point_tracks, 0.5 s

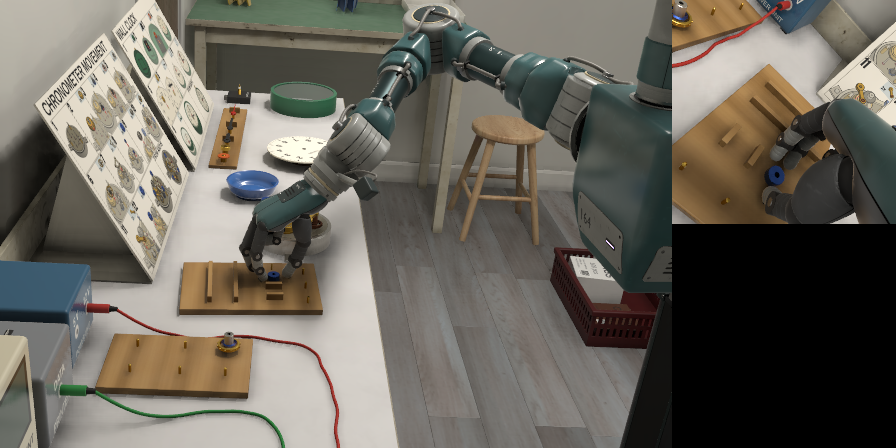R -91 68 1241, -15 91 40, -94 -1 -33, 24, tips 15 28 124, 24 66 126, 6 66 125, -10 40 64, -22 39 59. Camera 623, 8 -90 -43
0: (284.0, 194.5, 1.194)
1: (288.0, 268.7, 1.249)
2: (259.5, 269.0, 1.234)
3: (0.015, 0.028, 0.124)
4: (0.024, 0.066, 0.126)
5: (0.006, 0.066, 0.125)
6: (-0.010, 0.040, 0.064)
7: (-0.022, 0.039, 0.059)

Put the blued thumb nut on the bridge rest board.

0: (285.6, 184.7, 1.189)
1: (292.3, 259.5, 1.245)
2: (258.8, 259.8, 1.228)
3: (0.015, 0.021, 0.125)
4: (0.024, 0.067, 0.125)
5: (0.006, 0.067, 0.125)
6: (-0.010, 0.040, 0.066)
7: (-0.021, 0.039, 0.059)
